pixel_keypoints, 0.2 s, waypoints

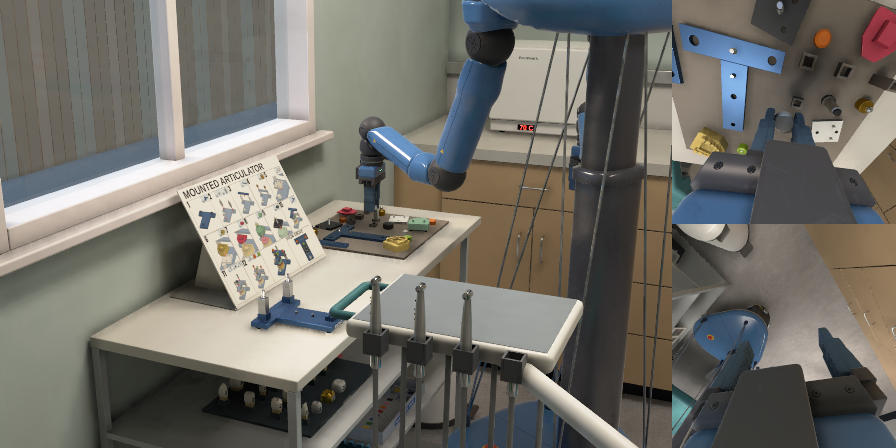R 777 -125 2740, 1 96 29, 82 -17 55, 94. L 104 -53 2536, 1 96 29, 38 -27 88, 27. Base. Camera 1563, -1 -96 -29

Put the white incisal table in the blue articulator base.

R748383500 L533413480535471479531476481 B500500500
